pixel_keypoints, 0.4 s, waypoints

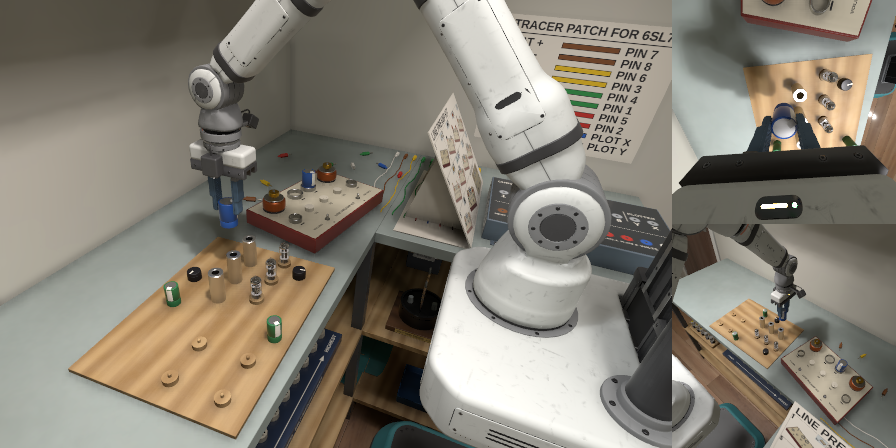R -210 -37 777, -6 85 52, 94 22 -26, 34. Base. Camera 537, 6 -85 -52

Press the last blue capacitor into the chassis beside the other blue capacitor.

R430343642426418637438428627
